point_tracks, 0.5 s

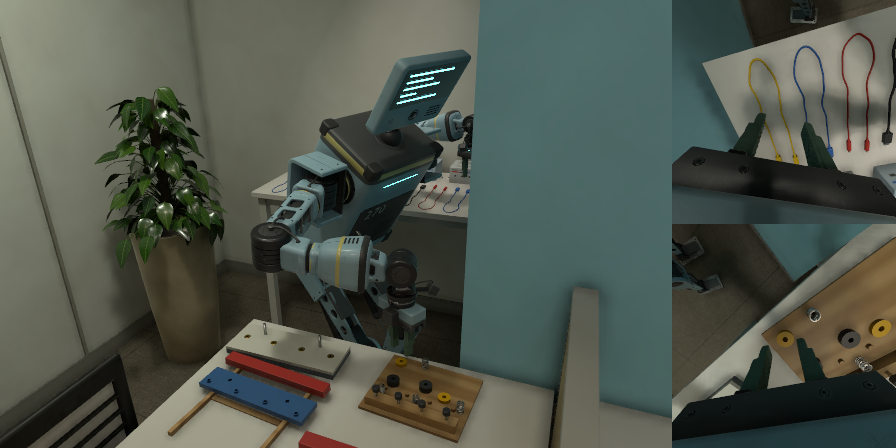R 155 290 1214, 4 92 38, 61 28 -74, 36. L 531 -190 2007, 5 92 39, -61 -28 74, 50. Base. Camera 1547, -5 -92 -38
0: (400.7, 301.3, 1.168)
1: (392.3, 339.7, 1.235)
2: (408.8, 350.4, 1.194)
10: (472.0, 144.8, 1.960)
11: (463.1, 172.8, 2.033)
12: (477.5, 176.6, 1.981)
base: (0.000, 0.000, 0.000)

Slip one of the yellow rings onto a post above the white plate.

0: (400.4, 310.0, 1.177)
1: (392.2, 347.7, 1.243)
2: (408.5, 358.6, 1.202)
